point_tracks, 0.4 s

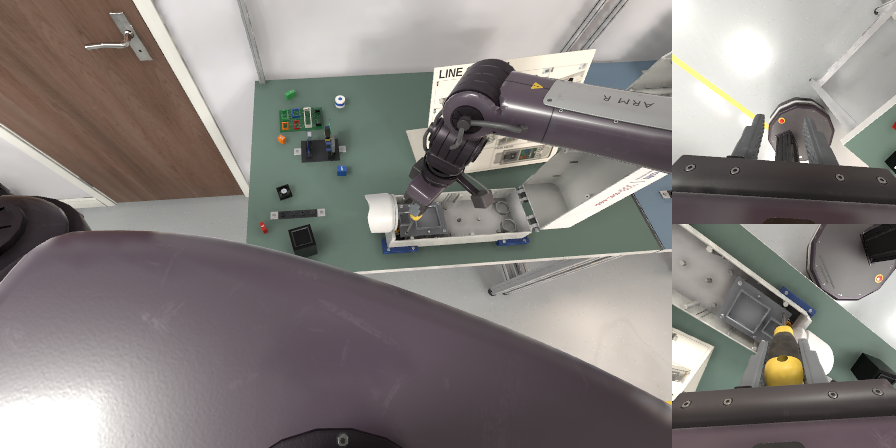R 183 -41 626, 0 41 91, -71 64 -29, 31. L -485 61 570, 0 41 91, 76 -59 27, 44. Base. Head 20 66. Camera 1600, 0 -41 -91
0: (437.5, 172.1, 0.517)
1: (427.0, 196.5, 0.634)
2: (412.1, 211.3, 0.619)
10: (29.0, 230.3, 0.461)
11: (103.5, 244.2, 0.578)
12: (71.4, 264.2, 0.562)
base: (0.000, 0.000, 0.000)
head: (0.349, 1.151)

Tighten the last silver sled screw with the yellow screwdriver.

0: (440.4, 165.6, 0.499)
1: (424.3, 196.2, 0.612)
2: (418.9, 202.5, 0.606)
10: (62.6, 210.2, 0.455)
11: (134.4, 229.3, 0.571)
12: (102.5, 251.3, 0.554)
